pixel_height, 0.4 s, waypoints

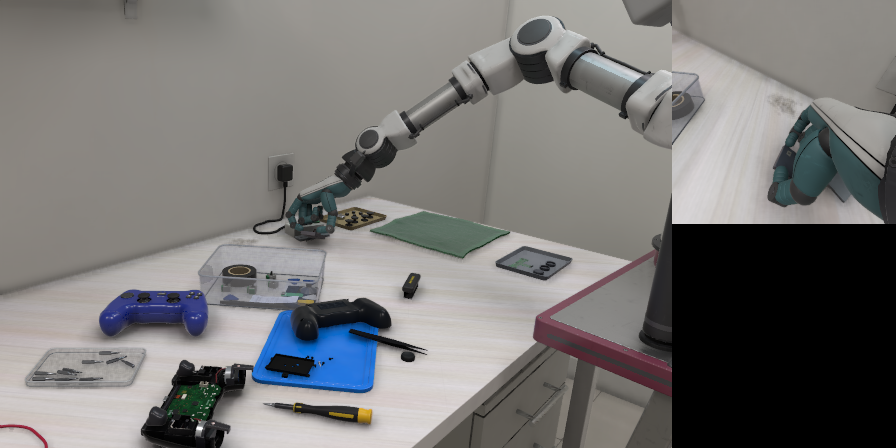R -43 398 1181, -13 90 -42, -94 3 34, 18, tips 17 24 107, 17 68 108, 6 45 63, -10 43 56. Camera 427, 1 30 95, 100 -4 0

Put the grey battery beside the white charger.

R309241011532495491485t500504498i501493497m500500500r500500500
